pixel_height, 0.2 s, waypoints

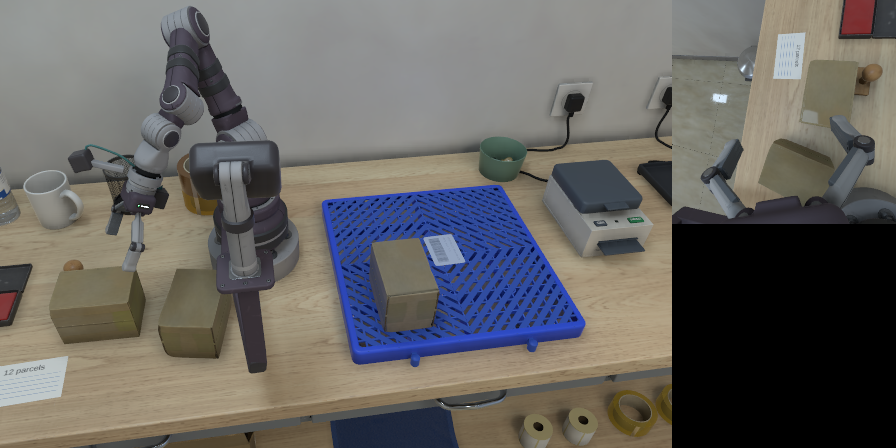R -310 562 585, -41 84 -35, -51 11 85, 92. Camera 757, 0 66 76, 100 -1 0

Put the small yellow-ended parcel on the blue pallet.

R103263158502521505500
